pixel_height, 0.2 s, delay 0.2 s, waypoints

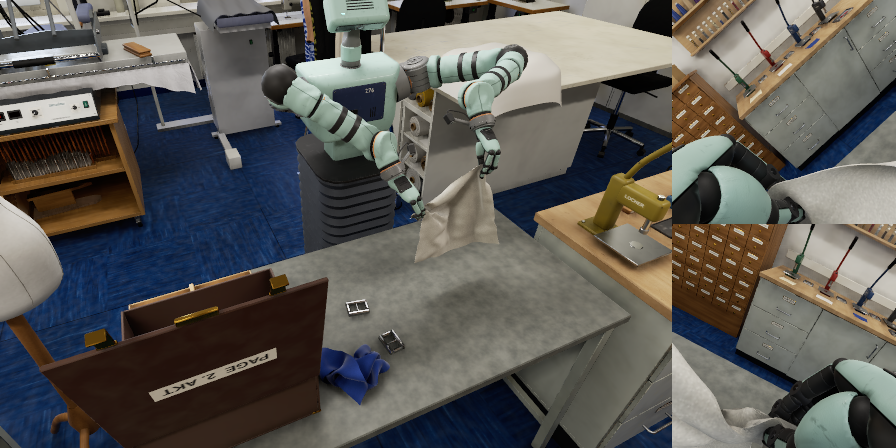R 203 661 908, 34 94 7, 29 -4 -96, 0, tips 14 39 102, 19 48 105, 6 41 104. L 377 583 979, -6 99 -15, -39 12 91, 0, tips 13 -40 104, 19 -44 106, 4 -33 102. Base. Camera 935, -1 61 80, 100 2 0

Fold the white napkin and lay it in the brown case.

R418222249512508470500t504528482i496476487m498492495 L479168373501500492500t505466477i495529483m501506496 B500501500
